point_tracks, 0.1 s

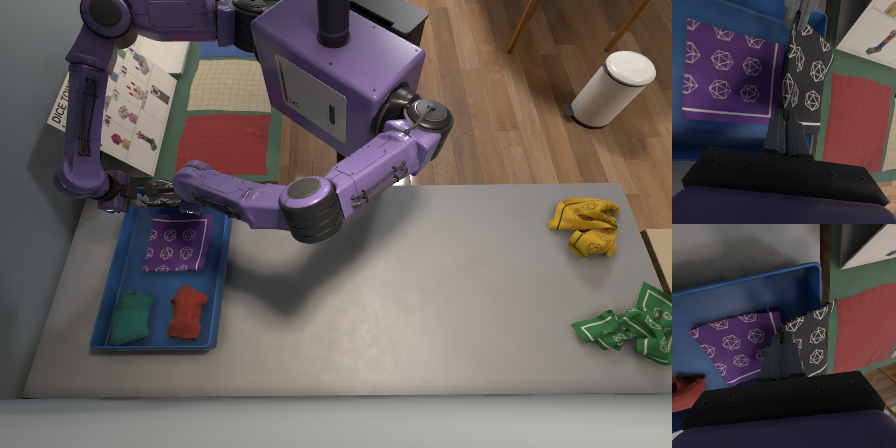R -533 -58 967, 9 21 97, -1 -98 21, 5. L -396 -58 967, -42 17 89, 5 -98 20, 6. Base. Camera 1757, -1 -42 -91
0: (107.6, 188.4, 0.850)
1: (138.7, 206.2, 0.964)
2: (139.7, 197.5, 0.969)
10: (192.1, 190.7, 0.859)
11: (190.2, 197.0, 0.969)
12: (189.0, 206.3, 0.964)
base: (0.000, 0.000, 0.000)

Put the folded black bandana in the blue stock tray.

0: (107.7, 206.1, 0.849)
1: (138.3, 221.5, 0.963)
2: (139.2, 213.2, 0.968)
10: (188.6, 210.4, 0.854)
11: (189.7, 212.8, 0.967)
12: (188.7, 221.8, 0.963)
